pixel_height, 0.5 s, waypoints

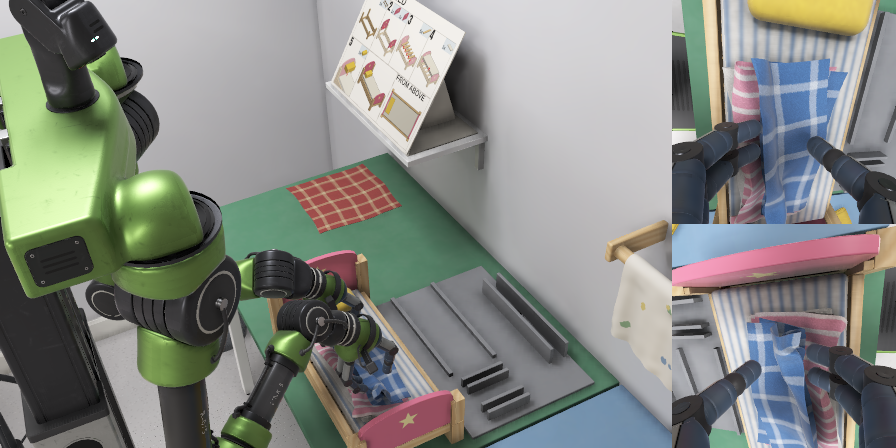R -20 1131 990, 20 97 10, -89 22 -40, 40, tips 0 -29 146, 12 28 147, -12 28 147. L -83 1132 1115, 19 98 9, 89 -21 41, 40, tips 0 29 146, 12 -28 147, -12 -28 147. Base. Camera 1292, -5 61 79, 100 8 0

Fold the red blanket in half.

R378373162489500524501i500500500m500500500 L345330161489500523501i500500500m500500500 B500500500
